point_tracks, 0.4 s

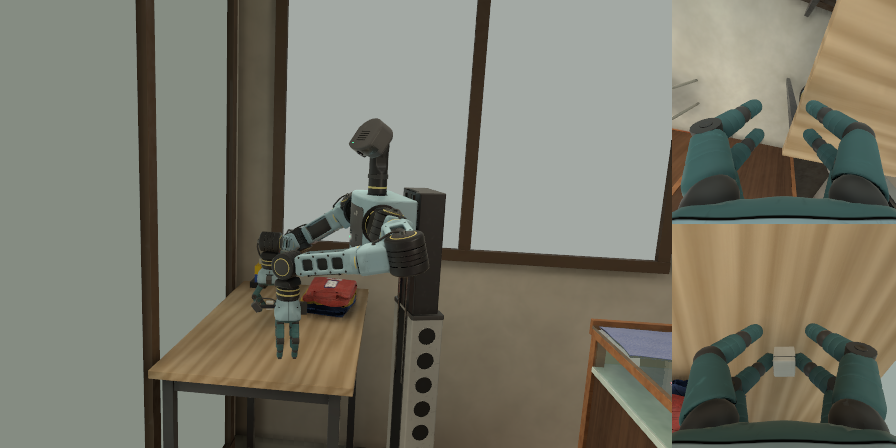R -223 276 1738, -4 99 16, -100 -3 -8, 43, tips 18 -30 131, 19 30 131, -19 18 130, -19 -17 130. L -128 320 1335, -4 99 16, -15 -17 97, 45, tips 18 30 131, 19 -31 131, -19 -31 131, -19 31 131. Base. Camera 1450, 4 -99 -16
0: (269.3, 270.5, 1.719)
1: (278.1, 305.4, 1.741)
2: (259.0, 305.1, 1.736)
3: (0.018, -0.030, 0.131)
4: (0.019, 0.030, 0.131)
5: (-0.019, 0.018, 0.130)
6: (-0.019, -0.017, 0.130)
10: (286.8, 302.3, 1.315)
11: (284.6, 342.2, 1.366)
12: (286.2, 352.2, 1.303)
13: (0.018, 0.030, 0.131)
14: (0.019, -0.031, 0.131)
15: (-0.019, -0.031, 0.131)
16: (-0.019, 0.031, 0.131)
base: (0.000, 0.000, 0.000)

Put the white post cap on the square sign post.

0: (268.5, 267.7, 1.733)
1: (277.1, 302.4, 1.755)
2: (258.2, 302.0, 1.750)
5: (-0.019, 0.005, 0.125)
6: (-0.019, -0.004, 0.125)
10: (287.2, 302.2, 1.315)
11: (284.9, 342.1, 1.366)
12: (286.5, 352.1, 1.303)
